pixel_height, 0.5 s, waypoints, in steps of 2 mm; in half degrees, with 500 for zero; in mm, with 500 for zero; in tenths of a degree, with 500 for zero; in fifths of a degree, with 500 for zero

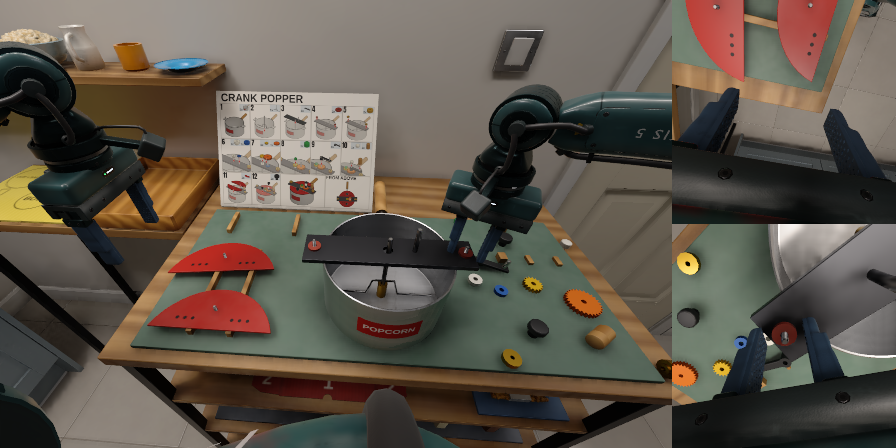R 212 322 314, -1 100 -1, -88 0 47, 34. L -303 280 303, 1 100 0, -8 0 -100, 78. Base. Head 9 41. Camera 1312, 0 65 76, 100 0 0

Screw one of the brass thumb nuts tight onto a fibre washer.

R503252513500495500505 L131233516 B500500500
